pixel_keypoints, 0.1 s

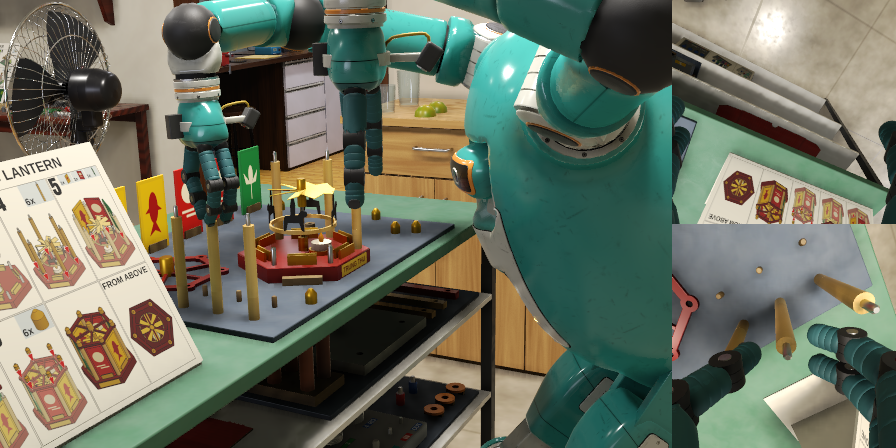R -169 -18 1230, 7 97 22, 54 14 -83, 31, tips 0 -24 145, 12 24 146, -12 24 146. L 24 -48 921, 4 97 25, -9 25 -96, 126, tips 0 75 145, 12 -74 147, -12 -74 147. Base. Camera 445, -4 -97 -26

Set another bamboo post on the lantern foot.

R365366504367495501381502507t500504500i500496500m500496500 L519247500 B500500500
